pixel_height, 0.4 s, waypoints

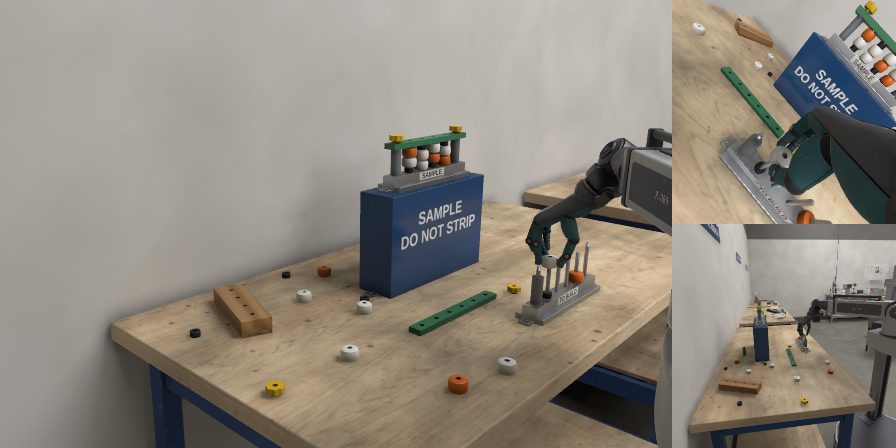R 420 412 1217, 0 100 0, -87 0 49, 25, tips 15 28 122, 21 67 123, 4 68 123, -12 62 119, -28 64 108. Base. Camera 526, 0 27 96, 100 0 0

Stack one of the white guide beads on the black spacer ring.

R549259111500500500486t500504499i500496499m500497499r500500500l500500500 B500500500
